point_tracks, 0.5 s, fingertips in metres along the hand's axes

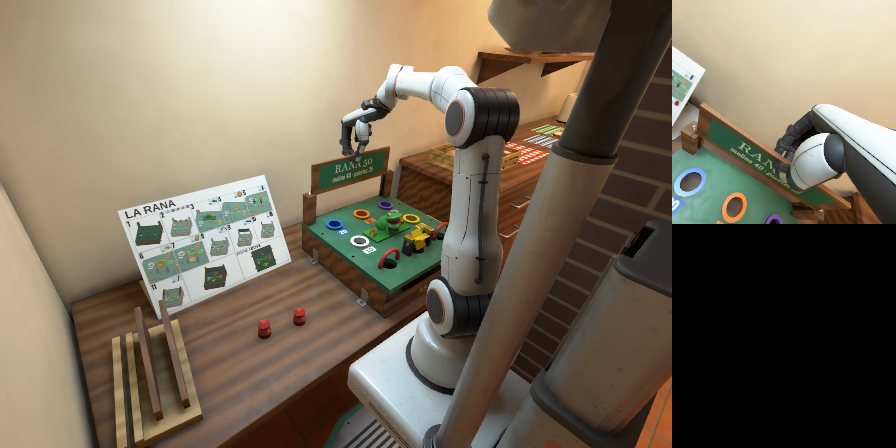R 59 -230 1139, -6 85 53, -65 -44 62, 5, tips 21 52 176, 34 78 178, 8 77 177, -14 61 79, -31 59 72. Base. Camera 705, 5 -85 -52
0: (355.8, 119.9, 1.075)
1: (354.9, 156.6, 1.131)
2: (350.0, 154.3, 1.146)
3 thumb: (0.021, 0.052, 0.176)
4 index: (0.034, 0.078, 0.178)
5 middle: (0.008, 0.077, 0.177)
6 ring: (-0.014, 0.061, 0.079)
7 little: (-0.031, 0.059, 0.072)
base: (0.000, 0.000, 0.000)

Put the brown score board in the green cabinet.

0: (355.6, 124.0, 1.082)
1: (354.2, 160.0, 1.140)
2: (350.2, 158.2, 1.152)
3 thumb: (0.021, 0.070, 0.170)
4 index: (0.032, 0.070, 0.174)
5 middle: (0.008, 0.067, 0.172)
6 ring: (-0.015, 0.061, 0.079)
